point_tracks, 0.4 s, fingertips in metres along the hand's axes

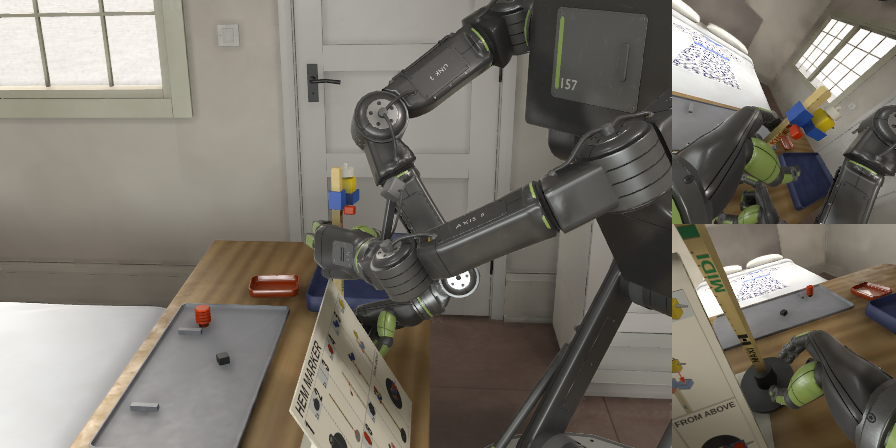R 29 225 1274, -45 85 -28, -77 -20 61, 45, tips 15 18 124, 24 78 125, 6 79 125, -10 40 65, -21 39 59. L 22 13 1200, 20 -13 97, 98 6 -19, 54, tips 15 -13 124, 24 -81 125, 7 -81 125, -10 -41 66, -21 -39 59. Base. Camera 712, -3 -93 -35
0: (383.9, 296.2, 1.308)
1: (368.3, 366.7, 1.254)
2: (337.2, 354.4, 1.294)
3 thumb: (0.015, 0.018, 0.124)
4 index: (0.024, 0.078, 0.125)
5 middle: (0.006, 0.079, 0.125)
6 ring: (-0.010, 0.040, 0.065)
7 little: (-0.021, 0.039, 0.059)
10: (333.3, 243.3, 1.083)
11: (372.6, 232.9, 1.193)
12: (325.6, 230.0, 1.207)
13 thumb: (0.015, -0.013, 0.124)
14 index: (0.024, -0.081, 0.125)
15 middle: (0.007, -0.081, 0.125)
16 ring: (-0.010, -0.041, 0.066)
17 little: (-0.021, -0.039, 0.059)
base: (0.000, 0.000, 0.000)

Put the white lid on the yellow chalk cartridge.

0: (375.7, 304.7, 1.296)
1: (359.8, 376.4, 1.242)
2: (328.3, 363.6, 1.282)
3 thumb: (0.015, 0.016, 0.125)
4 index: (0.024, 0.077, 0.126)
5 middle: (0.006, 0.078, 0.126)
6 ring: (-0.010, 0.040, 0.066)
7 little: (-0.021, 0.039, 0.060)
10: (333.4, 242.8, 1.085)
11: (372.8, 232.2, 1.195)
12: (326.0, 229.3, 1.209)
14 index: (0.023, -0.082, 0.125)
15 middle: (0.006, -0.081, 0.125)
16 ring: (-0.010, -0.040, 0.067)
